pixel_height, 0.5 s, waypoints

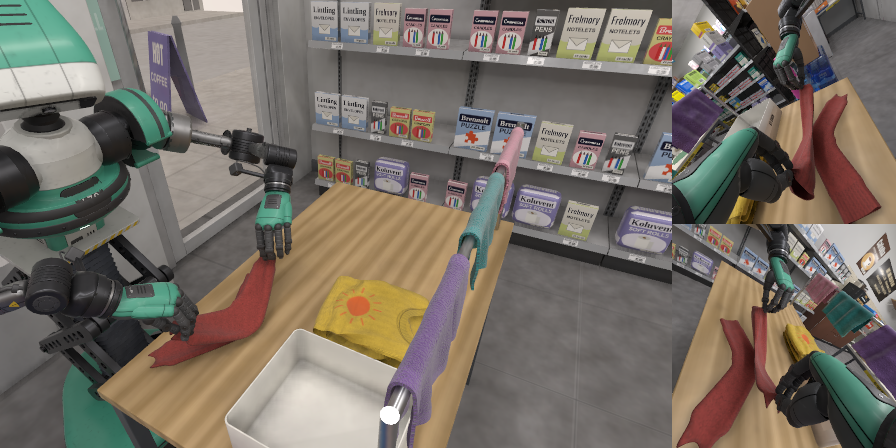R -295 546 502, 16 98 8, 86 -18 48, 0, tips 15 44 122, 20 56 124, 4 56 124, -13 53 121, -27 55 109. L -160 545 719, -2 99 -16, 6 17 98, 0, tips 16 -43 122, 21 -57 125, 4 -55 124, -13 -52 122, -28 -54 110. Base. Camera 666, -1 55 84, 100 2 0

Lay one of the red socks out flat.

R165330081498500503500t501503499i501497499m500501500r500501500l500500500 L256259082504500500500t501495498i499505499m500500500r500499500l500500500 B500500500
